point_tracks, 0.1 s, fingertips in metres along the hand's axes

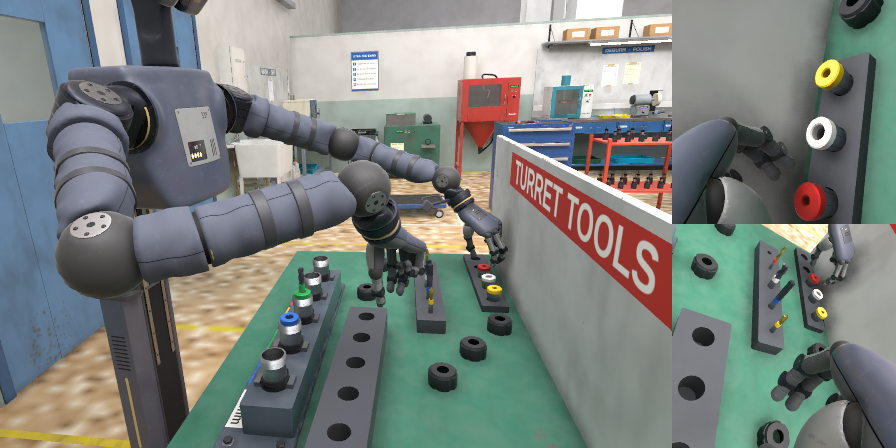R 86 111 714, 3 96 29, 55 -26 80, 36, tips 15 21 124, 24 72 125, 6 72 125, -10 40 66, -21 39 59. L 383 85 1129, 25 88 41, -56 -22 80, 51, tips 15 -14 124, 24 -80 125, 6 -79 125, -10 -40 66, -21 -39 60. Base. Camera 494, -4 -96 -29
0: (387.6, 220.8, 0.679)
1: (379.3, 297.8, 0.692)
2: (394.8, 284.7, 0.736)
3 thumb: (0.015, 0.021, 0.124)
4 index: (0.024, 0.072, 0.125)
5 middle: (0.006, 0.072, 0.125)
6 ring: (-0.010, 0.040, 0.066)
7 little: (-0.021, 0.039, 0.059)
10: (477.7, 214.8, 1.079)
11: (471.8, 252.2, 1.157)
12: (494.7, 259.7, 1.101)
13 thumb: (0.015, -0.014, 0.124)
14 index: (0.024, -0.080, 0.125)
15 middle: (0.006, -0.079, 0.125)
16 ring: (-0.010, -0.040, 0.066)
17 little: (-0.021, -0.039, 0.060)
base: (0.000, 0.000, 0.000)

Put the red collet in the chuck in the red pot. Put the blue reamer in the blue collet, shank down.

0: (398.1, 216.2, 0.729)
1: (390.3, 288.2, 0.741)
2: (404.5, 276.5, 0.786)
6 ring: (-0.010, 0.041, 0.066)
10: (477.7, 215.0, 1.080)
11: (471.8, 252.3, 1.157)
12: (494.6, 259.8, 1.101)
14 index: (0.024, -0.079, 0.125)
16 ring: (-0.010, -0.041, 0.065)
17 little: (-0.021, -0.040, 0.059)
